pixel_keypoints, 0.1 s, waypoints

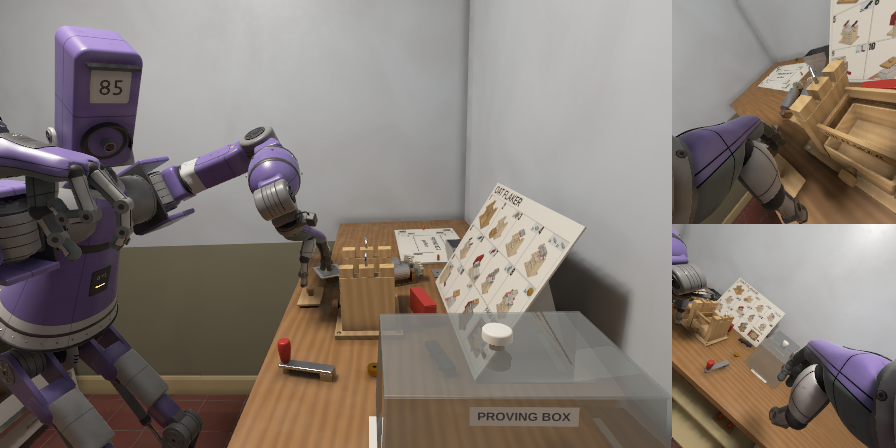R -273 20 459, 26 93 26, 96 -28 2, 38, tips 15 20 124, 24 73 125, 6 73 125, -10 41 66. L -48 115 944, 7 97 25, -46 25 -85, 88, tips 15 4 124, 24 -99 125, 6 -98 125, -10 -40 66. Base. Camera 437, -6 -97 -25

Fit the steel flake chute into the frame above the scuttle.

R212369498233536500287513500t500500500r500500499 L476494535468576543493555527t500500500i500500500m500501500r500500501 B500500500
